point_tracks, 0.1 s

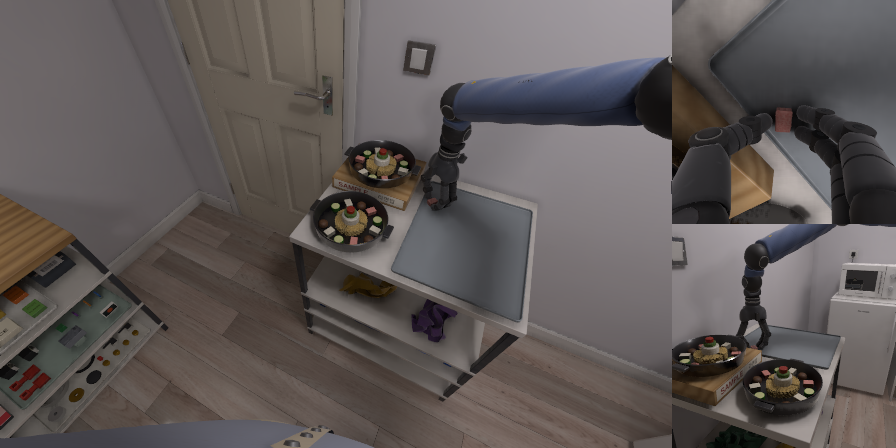R 334 -86 1026, 0 67 75, 41 68 -61, 31, tips 0 -27 176, 15 26 178, -15 26 178. Camera 738, 0 -67 -75
0: (441.7, 170.0, 0.936)
1: (428.1, 193.4, 1.041)
2: (437.1, 202.6, 1.010)
3: (0.000, -0.027, 0.176)
4: (0.015, 0.026, 0.178)
5: (-0.015, 0.026, 0.178)

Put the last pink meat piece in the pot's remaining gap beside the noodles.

0: (441.7, 170.0, 0.936)
1: (428.8, 194.1, 1.039)
2: (436.3, 201.8, 1.013)
3: (0.000, -0.024, 0.176)
4: (0.015, 0.022, 0.178)
5: (-0.015, 0.021, 0.178)
